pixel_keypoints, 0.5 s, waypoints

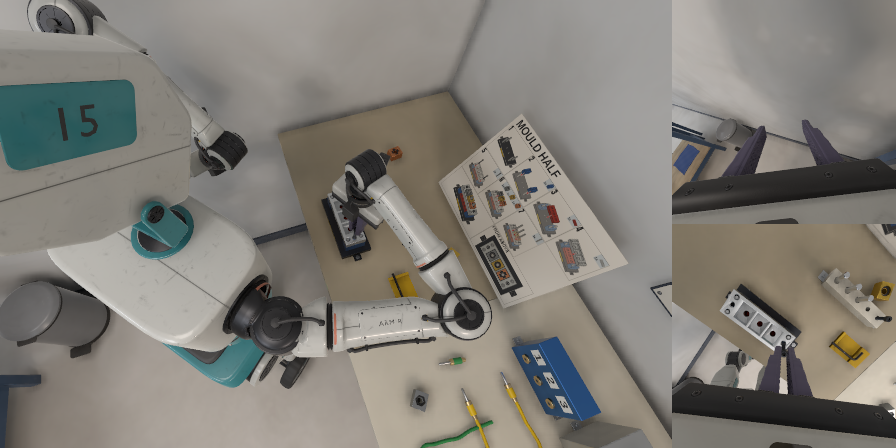R 53 9 837, -1 42 91, 75 61 -27, 11. L -378 -167 858, -62 -7 78, 68 -55 49, 67. Base. Camera 1780, 1 -42 -91

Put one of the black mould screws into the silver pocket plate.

R523475516516503512522510516 L371398499371394500342416500 B500500500
